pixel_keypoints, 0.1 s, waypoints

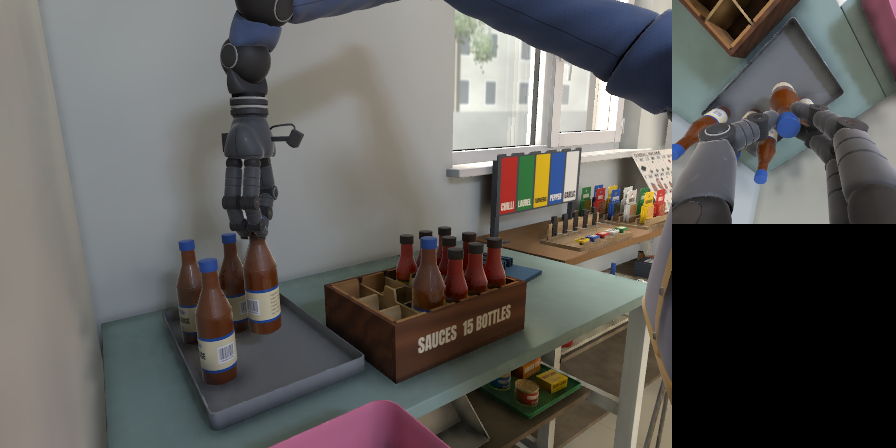R -133 1 680, 3 98 21, -22 21 -95, 13, tips 0 -17 175, 15 17 177, -15 19 178. Base. Camera 387, -4 -98 -21

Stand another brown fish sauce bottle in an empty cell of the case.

R453349507459456497453458516t500523488i500482492m500479491 B500500500
